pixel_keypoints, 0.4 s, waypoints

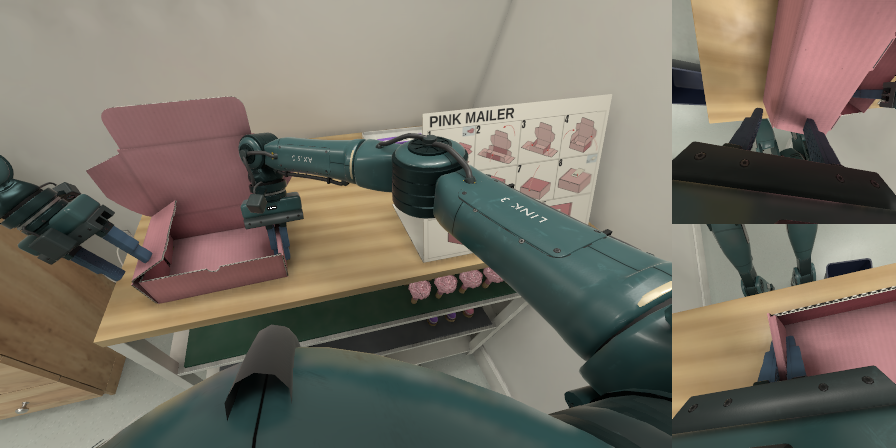R -112 62 555, 12 93 34, -97 18 -16, 8. L -358 69 461, 50 63 59, 85 -49 -19, 58. Base. Head -11 47. Camera 1343, 0 -68 -73

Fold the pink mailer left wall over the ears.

R434461501450543500441546502 L259487615331548553300577549 B500500501
